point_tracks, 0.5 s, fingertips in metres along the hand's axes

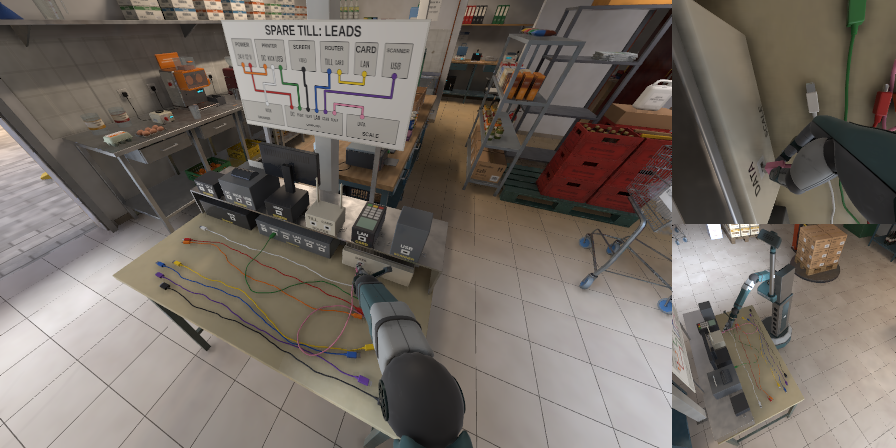R 88 175 875, -15 -49 86, 14 85 51, 0, tips 15 37 124, 16 56 126, 6 39 69. Base. Head 89 42. Camera 765, 0 -74 -67
0: (366.0, 290.8, 0.772)
1: (357.4, 265.8, 0.870)
2: (357.9, 269.6, 0.880)
3 thumb: (0.015, 0.037, 0.124)
4 index: (0.016, 0.056, 0.126)
5 middle: (0.006, 0.039, 0.069)
base: (0.000, 0.000, 0.000)
head: (1.548, 0.734)

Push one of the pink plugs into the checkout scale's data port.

0: (367.7, 291.9, 0.773)
1: (359.0, 266.7, 0.871)
2: (359.5, 270.5, 0.881)
3 thumb: (0.019, 0.063, 0.112)
4 index: (0.021, 0.027, 0.112)
